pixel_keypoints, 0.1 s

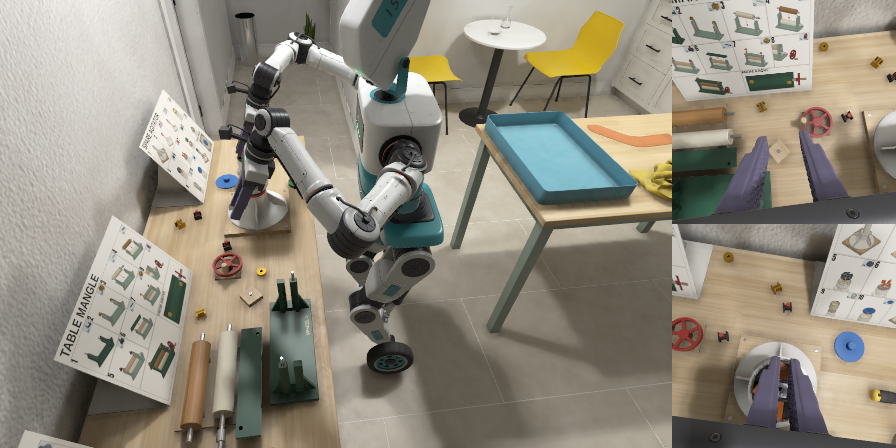R -306 -241 1295, -42 68 60, -12 -69 71, 11. L -251 -39 1018, -44 70 57, -18 -68 71, 38. Base. Camera 1791, 1 -72 -69

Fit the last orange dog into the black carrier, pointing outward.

R415343505404392508404387502 B500500500
